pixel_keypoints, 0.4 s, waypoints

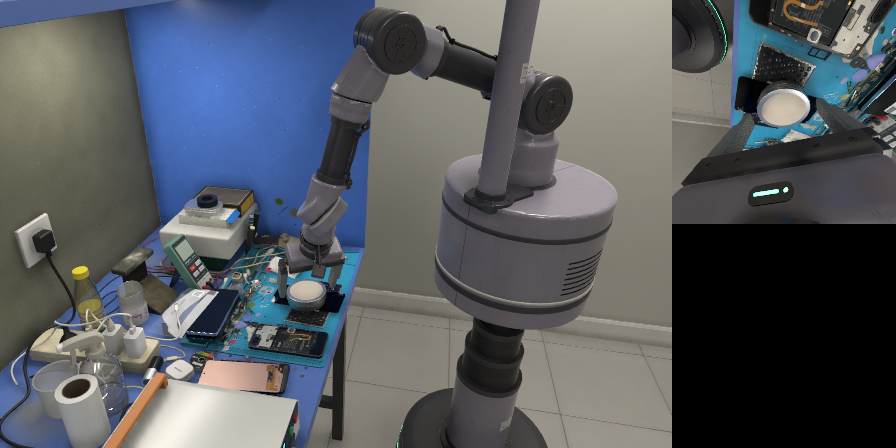R -65 140 1138, -15 64 76, -94 14 -30, 107. Camera 1474, 1 -88 -47

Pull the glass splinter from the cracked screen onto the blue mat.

R464519501481573483442576505
